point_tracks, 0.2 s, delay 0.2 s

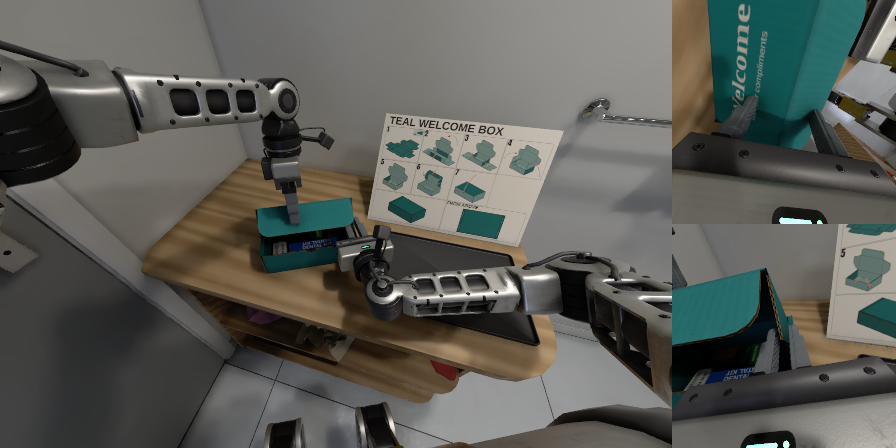R 39 -1 546, -21 -62 76, 98 -17 13, 14. L -92 -34 489, 4 82 57, 19 56 -81, 71. Base. Head -8 46. Camera 492, 0 -70 -72
0: (366.6, 259.0, 0.456)
1: (344.0, 223.7, 0.544)
2: (357.6, 221.3, 0.549)
10: (283.7, 152.5, 0.420)
11: (293.7, 218.7, 0.452)
12: (292.2, 197.8, 0.525)
base: (0.000, 0.000, 0.000)
head: (-0.144, 0.799)

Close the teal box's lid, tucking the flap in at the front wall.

0: (387.0, 264.3, 0.421)
1: (358.6, 229.9, 0.517)
2: (374.1, 227.1, 0.522)
10: (283.7, 153.0, 0.420)
11: (293.8, 219.1, 0.453)
12: (292.2, 198.0, 0.526)
head: (-0.146, 0.796)
